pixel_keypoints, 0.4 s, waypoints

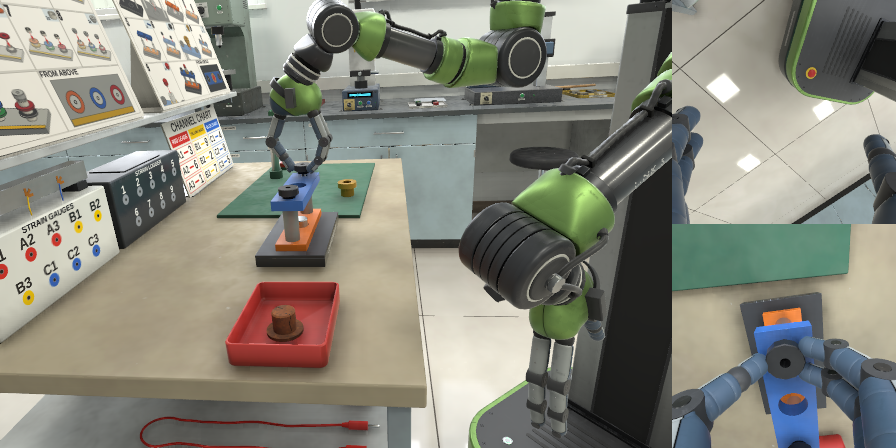R -61 -109 819, 7 94 35, 99 -1 -16, 23, tips 0 -21 144, 12 20 146, -12 18 146. L 283 177 544, 34 84 43, 66 -54 52, 126, tips 0 75 145, 12 -74 147, -12 -74 147. Base. Camera 1114, -5 -93 -36

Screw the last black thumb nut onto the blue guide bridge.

R462303496455407499480407495t500497500i500502500m500502500 L724603501758659500709787500 B500500500
